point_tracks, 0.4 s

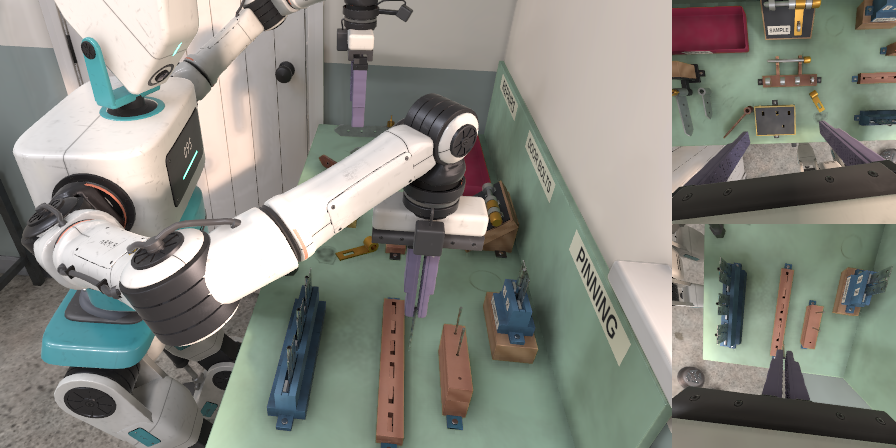R 108 110 668, 0 81 59, 99 7 -9, 5. L 44 -248 1053, -2 81 58, 0 58 -81, 128. Base. Camera 1545, 2 -81 -58
0: (424.8, 233.4, 0.598)
1: (405.6, 303.1, 0.670)
2: (424.4, 304.7, 0.667)
10: (358.2, 49.3, 0.983)
11: (356.9, 120.9, 0.993)
12: (354.6, 93.8, 1.113)
base: (0.000, 0.000, 0.000)

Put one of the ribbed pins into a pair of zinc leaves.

0: (348.4, 225.6, 0.594)
1: (338.2, 294.9, 0.668)
2: (353.0, 296.3, 0.667)
10: (358.0, 49.3, 0.983)
11: (356.8, 120.9, 0.993)
12: (354.6, 93.7, 1.113)
